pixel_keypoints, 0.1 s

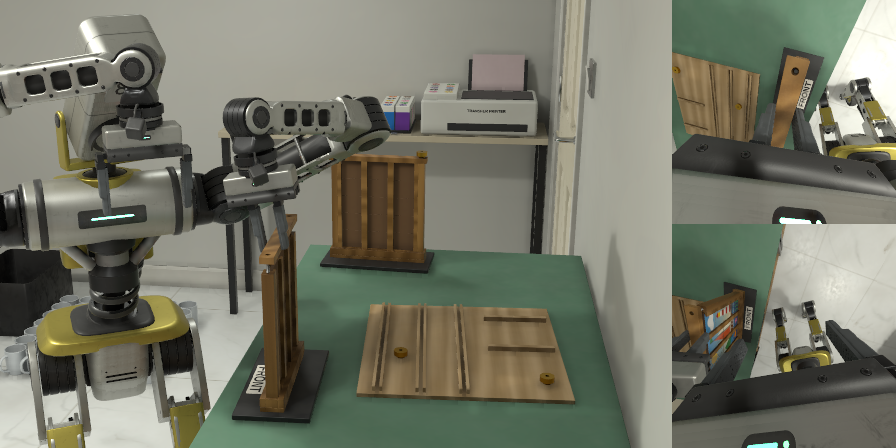R -288 -32 1405, 1 95 30, -94 12 -32, 110. L -102 30 1498, 18 95 27, -98 14 17, 24. Base. Camera 762, -1 -95 -30

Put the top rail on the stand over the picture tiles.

L423426501431532500443529502 B500500500
